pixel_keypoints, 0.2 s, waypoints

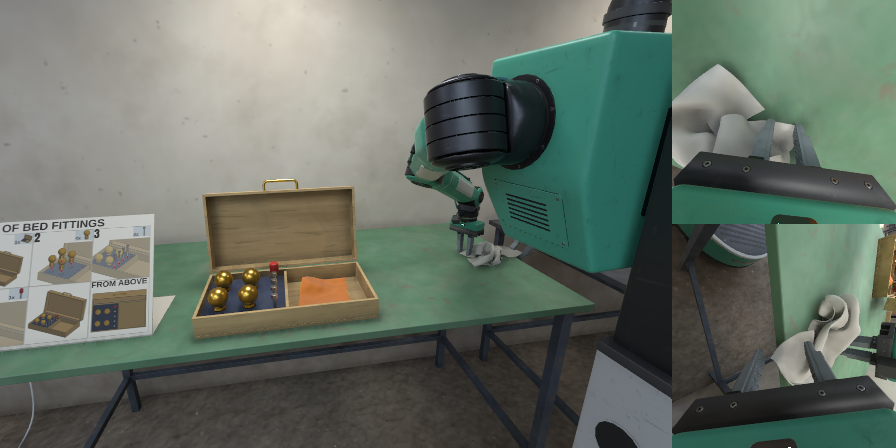R 665 101 1227, -68 73 -1, -66 -62 -42, 55. L 474 99 1238, 3 95 31, -57 -24 79, 26. Base. Camera 494, -2 -95 -30

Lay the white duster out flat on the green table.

R700505499683549500674532500 L629494501621537501632543501 B500500500
